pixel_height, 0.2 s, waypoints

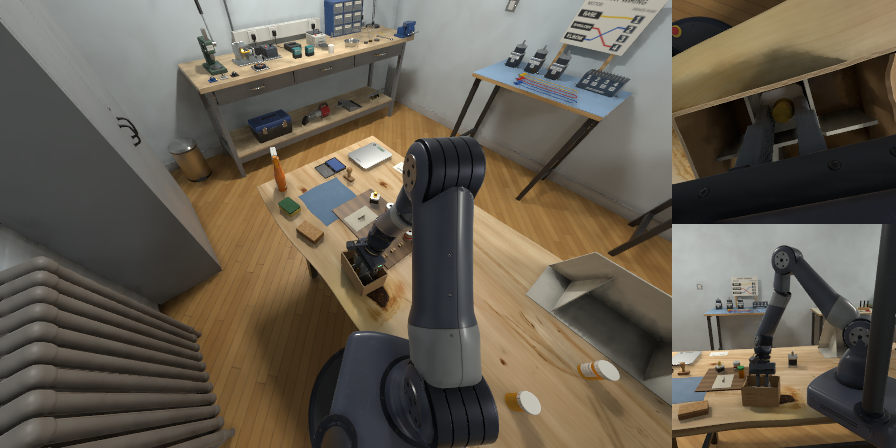R 83 747 361, -30 94 -15, -46 0 89, 21. Base. Camera 810, 0 79 61, 100 0 0

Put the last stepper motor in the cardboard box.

R358268076500500500500 B500500500
